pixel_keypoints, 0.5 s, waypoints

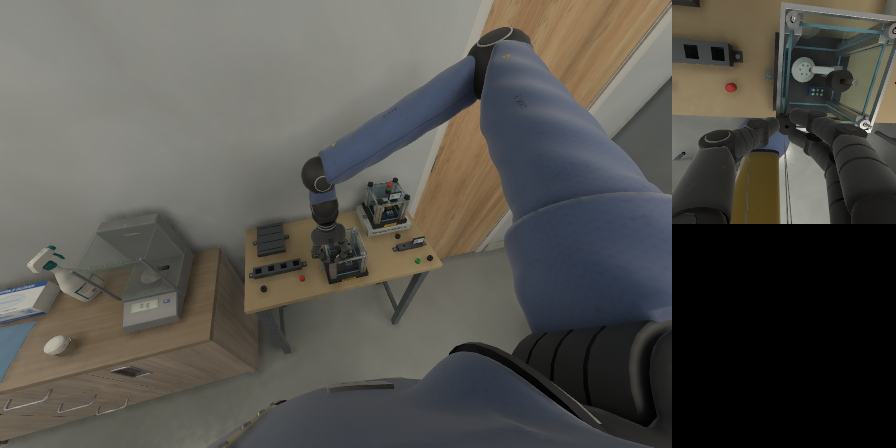R -16 119 820, 6 65 76, 97 -23 12, 12, tips 0 -17 176, 15 16 177, -15 17 178. Base. Head -14 48. Camera 856, 0 -67 -75

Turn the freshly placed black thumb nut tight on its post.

R493514510492544511497549494t500521490i500485494m500485494 E500500
